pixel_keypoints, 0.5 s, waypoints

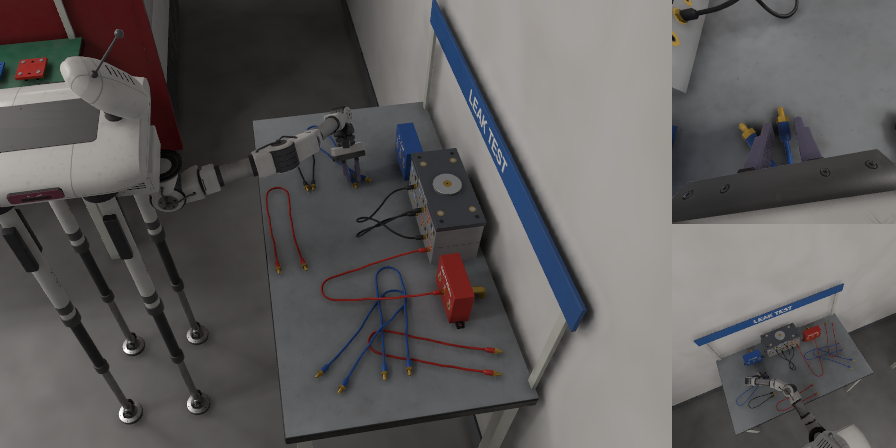R 62 -162 2226, 20 96 19, -96 23 -18, 29. Base. Camera 1621, -2 -64 -76

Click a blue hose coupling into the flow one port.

R510386503519434502514435504 B500500500
